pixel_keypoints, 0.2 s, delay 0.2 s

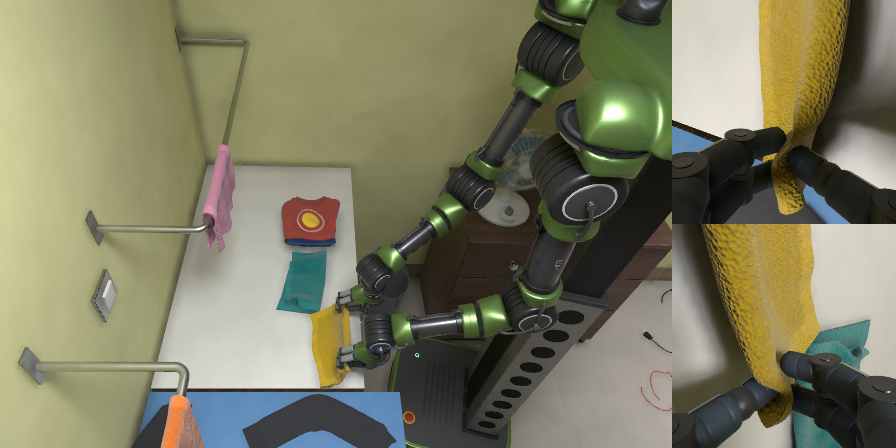R 21 253 1424, -61 44 66, -79 -40 -46, 0, tips 0 -11 143, 12 6 145, -12 6 145. L 24 386 1301, -60 44 67, 80 40 46, 0, tips 0 11 143, 12 -7 146, -12 -7 145. Base. Camera 2075, 5 -68 -73

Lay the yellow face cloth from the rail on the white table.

R536608512512628510510627513t500518491i500485493m500486493 L542694513516711511512709514t500483491i500514493m500514493 B500500500
